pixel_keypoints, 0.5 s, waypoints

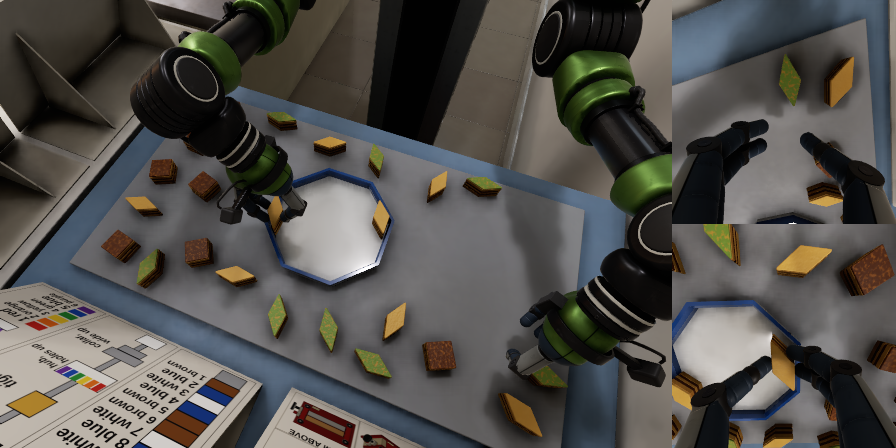R -101 -20 570, 0 44 90, -95 -27 14, 18, tips 0 -20 145, 12 11 147, -12 18 146. L 260 159 481, -1 43 90, -70 64 -31, 35, tips 0 26 145, 12 -25 146, -12 -26 146. Base. Camera 587, 0 -44 -90

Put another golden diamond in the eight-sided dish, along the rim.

R422416500443483502430477498t500502499i500497499m500498500 L780714487709750486724697492t500500500i500501500m500500500 B500500500
